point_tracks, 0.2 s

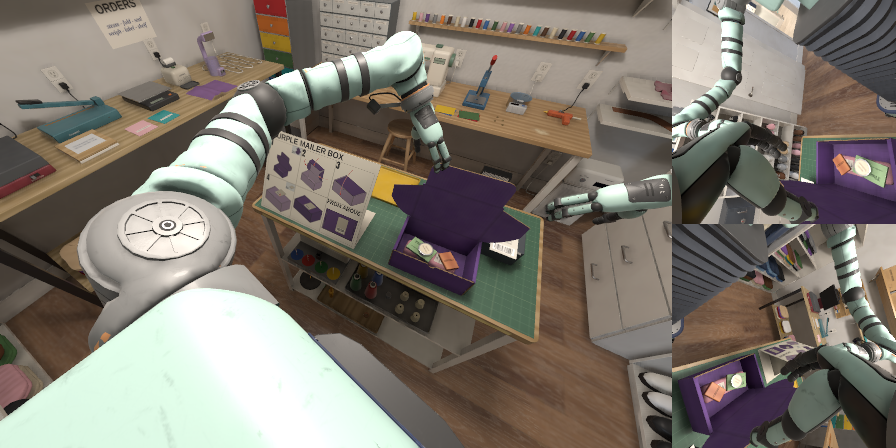R 438 -11 434, 6 32 95, -98 -14 11, 66, tips 12 0 104, 18 78 106, 3 79 105. L 211 -151 545, 32 47 82, -40 -72 57, 66, tips 13 0 105, 17 -78 105, 4 -78 106. Base. Head 41 52. Camera 714, 0 -62 -79
0: (654.6, 186.4, 0.321)
1: (601.1, 219.9, 0.429)
2: (549.4, 213.6, 0.439)
3: (0.012, 0.000, 0.104)
4: (0.018, 0.078, 0.106)
5: (0.003, 0.079, 0.105)
10: (426.8, 112.4, 0.447)
11: (415.8, 147.0, 0.570)
12: (439.0, 168.2, 0.521)
13: (0.013, 0.000, 0.105)
14: (0.017, -0.078, 0.105)
15: (0.004, -0.078, 0.106)
base: (0.000, 0.000, 0.000)
head: (0.719, 0.901)

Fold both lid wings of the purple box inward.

0: (653.8, 186.1, 0.321)
1: (600.6, 219.7, 0.430)
2: (549.1, 213.5, 0.439)
3: (0.012, 0.001, 0.104)
4: (0.018, 0.078, 0.105)
10: (426.3, 112.3, 0.447)
11: (415.5, 147.0, 0.571)
12: (438.8, 168.1, 0.521)
15: (0.004, -0.079, 0.106)
base: (0.015, -0.030, 0.079)
